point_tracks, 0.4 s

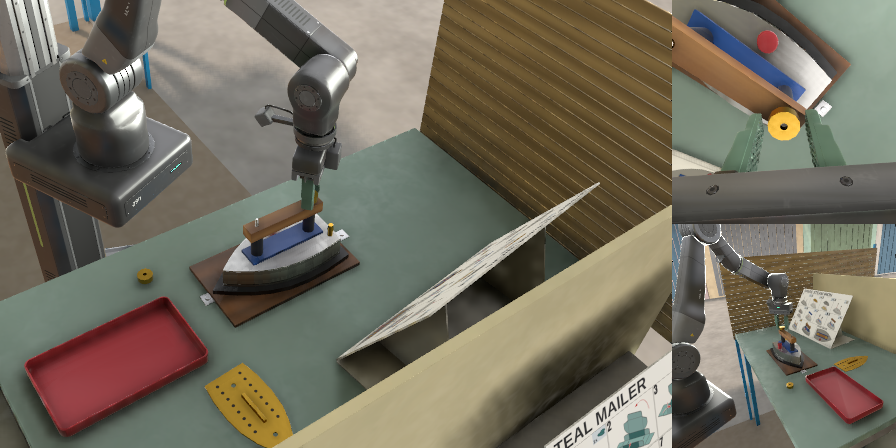R -44 -52 1320, -7 71 70, 21 -68 71, 37. Base. Camera 1036, 7 -71 -70
0: (313.2, 138.9, 1.236)
1: (305.9, 203.8, 1.300)
2: (313.5, 182.6, 1.340)
base: (0.000, 0.000, 0.000)

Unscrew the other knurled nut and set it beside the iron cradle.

0: (313.4, 138.8, 1.236)
1: (308.5, 196.6, 1.313)
2: (311.1, 189.2, 1.327)
